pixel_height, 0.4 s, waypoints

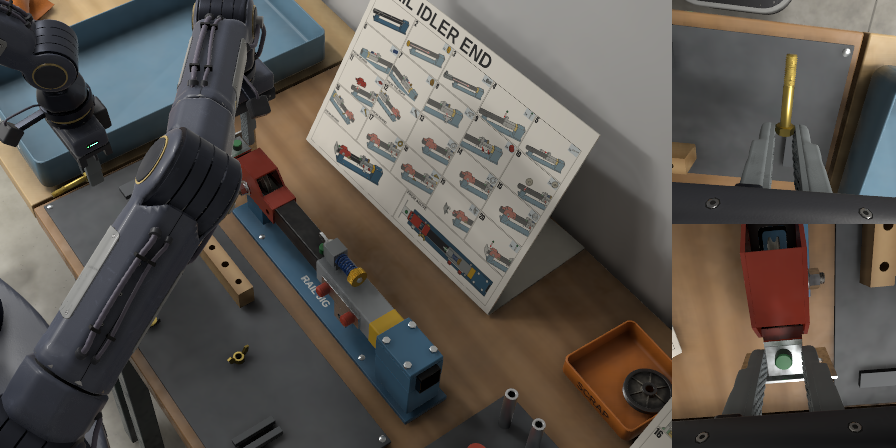R -144 1098 1043, -1 100 1, -82 0 -57, 28. L -347 1107 992, 4 100 3, -58 0 81, 14. Base. Camera 1206, 0 78 63, 100 0 0

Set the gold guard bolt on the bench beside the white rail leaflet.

R228137150 L094167102500500500486 B500500500
